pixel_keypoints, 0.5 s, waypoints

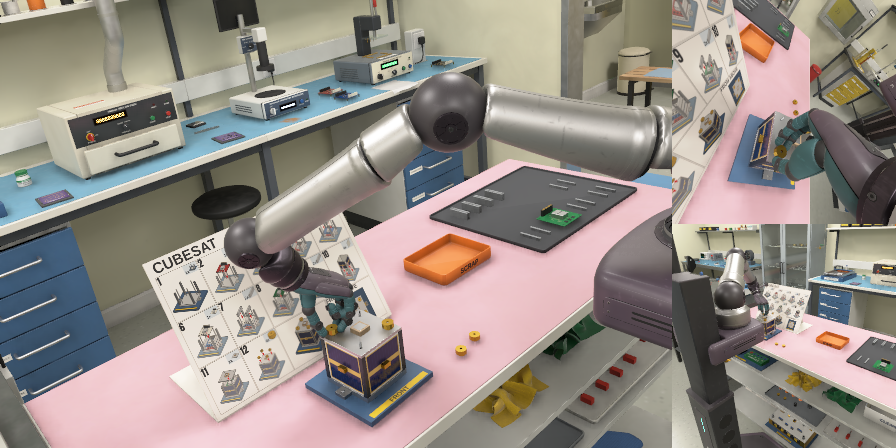R -8 175 1077, 14 90 41, 86 -32 39, 16, tips 15 29 125, 24 60 125, 7 60 126, -10 40 66, -21 39 59. Base. Camera 1585, -14 -90 -41

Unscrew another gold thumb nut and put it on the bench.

R485560499492655499496645501t502518494i498491497m499491496r500500497l500500497
